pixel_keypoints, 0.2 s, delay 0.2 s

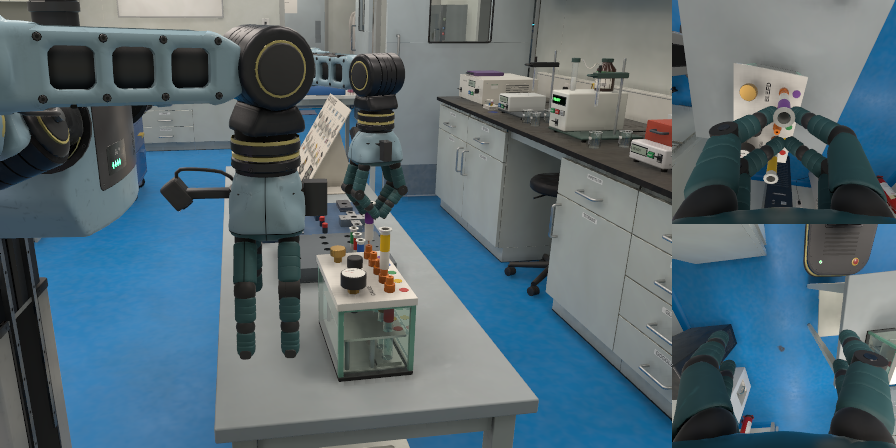R -61 78 587, 0 95 32, -6 -32 95, 112, tips 19 -66 131, 19 66 131, -19 66 131, -19 -66 131. L 64 -25 1051, 0 95 32, 94 -11 33, 9, tips 19 13 131, 19 -13 131, -19 -6 128, -19 8 128. Base. Camera 540, 0 -95 -32

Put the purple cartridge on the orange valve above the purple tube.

R430439500432674500436580500 L538374500543478498532479501t500495498i500509496m500502499r500498499
